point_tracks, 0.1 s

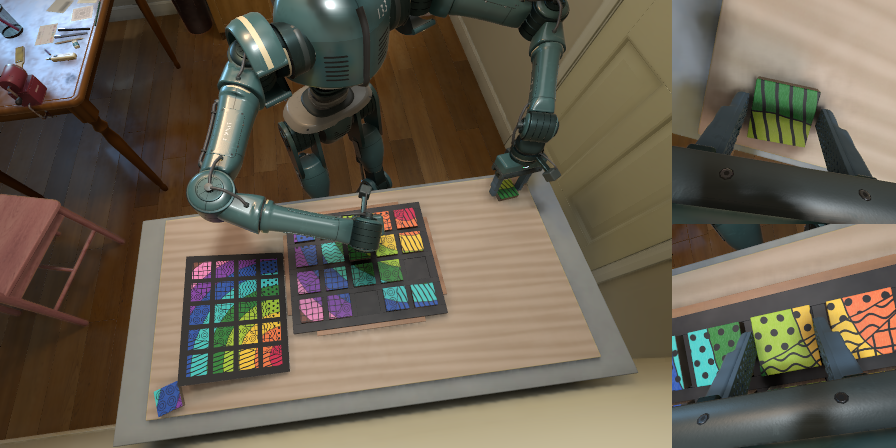R 49 -3 848, -5 -11 99, 99 -12 3, 53. L 469 -99 889, 9 56 82, -97 22 -5, 63. Base. Camera 820, -4 -41 -91
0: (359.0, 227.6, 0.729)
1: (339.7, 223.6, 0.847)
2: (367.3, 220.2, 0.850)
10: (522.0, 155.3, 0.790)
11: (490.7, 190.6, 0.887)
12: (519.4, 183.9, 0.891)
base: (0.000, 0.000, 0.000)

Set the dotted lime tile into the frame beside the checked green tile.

0: (359.0, 228.3, 0.733)
1: (340.7, 224.1, 0.851)
2: (366.3, 221.0, 0.853)
10: (521.9, 155.4, 0.790)
11: (490.6, 190.6, 0.887)
12: (519.4, 184.0, 0.891)
